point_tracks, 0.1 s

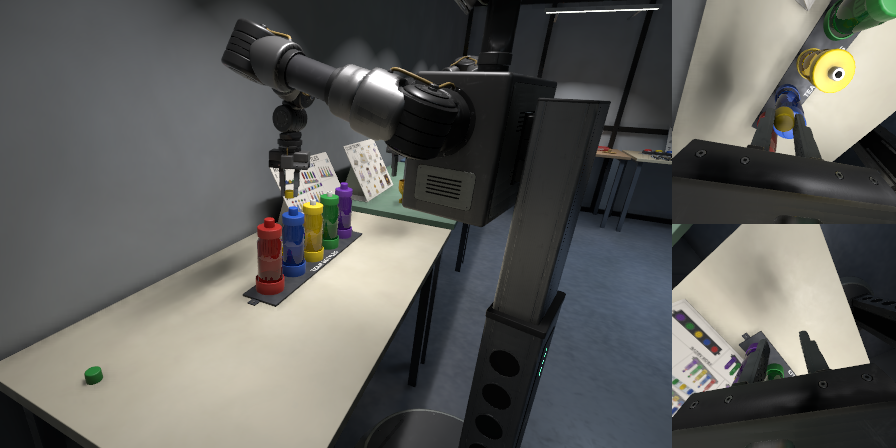R 233 -180 1351, -4 94 34, 71 27 -65, 42. L -136 -93 1088, -5 94 34, 99 8 -7, 26. Base. Camera 537, 4 -94 -34
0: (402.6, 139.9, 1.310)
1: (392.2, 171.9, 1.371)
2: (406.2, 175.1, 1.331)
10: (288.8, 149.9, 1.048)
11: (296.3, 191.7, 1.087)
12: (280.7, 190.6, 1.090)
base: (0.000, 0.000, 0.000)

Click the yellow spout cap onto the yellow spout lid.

0: (402.6, 139.8, 1.309)
1: (392.2, 171.8, 1.371)
2: (406.2, 175.0, 1.330)
10: (306.9, 147.9, 1.090)
11: (311.8, 188.1, 1.130)
12: (300.1, 187.3, 1.132)
